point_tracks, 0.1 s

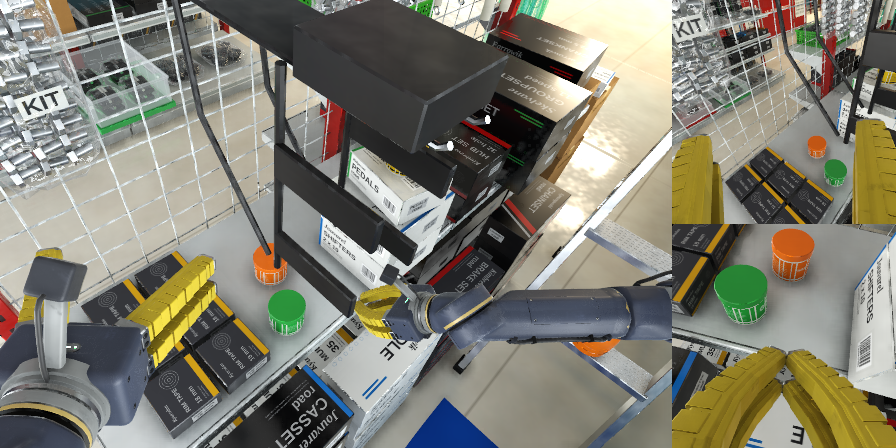R 51 163 848, -66 9 75, 58 -58 58, 0. L -197 43 427, -5 -52 85, 99 5 9, 110. Camera 836, 9 -66 -75
0: (409.6, 310.6, 0.758)
1: (358.3, 310.4, 0.843)
2: (363.9, 303.3, 0.854)
10: (78.1, 364.5, 0.325)
11: (201.3, 269.9, 0.434)
12: (63.2, 264.2, 0.421)

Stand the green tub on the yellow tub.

0: (407.8, 312.2, 0.747)
1: (351.9, 323.7, 0.820)
2: (368.4, 301.6, 0.856)
10: (77.9, 364.6, 0.325)
11: (201.1, 270.0, 0.433)
12: (63.0, 264.3, 0.421)
